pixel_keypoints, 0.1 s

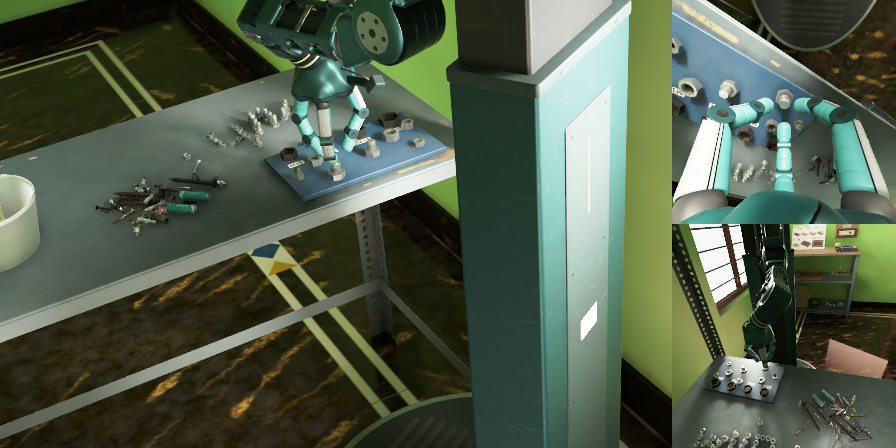R -6 -115 1680, 12 84 54, -89 33 -32, 29, tips 0 -23 153, 19 11 152, -20 11 152. Base. Camera 1566, -12 -84 -54

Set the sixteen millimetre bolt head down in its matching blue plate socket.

R485278500508378500482392501t500500500i500500500m500500500 B500500500
